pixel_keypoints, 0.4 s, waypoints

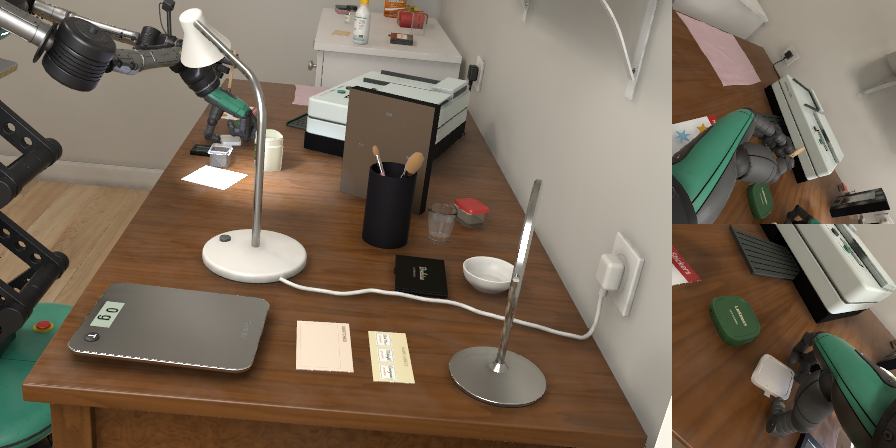R -232 -178 1653, -9 91 41, 97 -1 24, 31, tips 16 15 108, 16 79 108, 6 44 74, -10 41 66, -22 39 60. L -248 -386 1764, 69 38 -62, -68 5 -73, 0, tips 14 -42 124, 23 -54 125, 7 -54 125, -11 -43 56, -22 -42 51. Base. Camera 529, 9 -91 -41

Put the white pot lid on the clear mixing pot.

R397305502385384502405384501t500500500i500500500m500500500r500500500l500500500 L366239500t501483493i498509496m499508496r501501500l500500500 B500500500
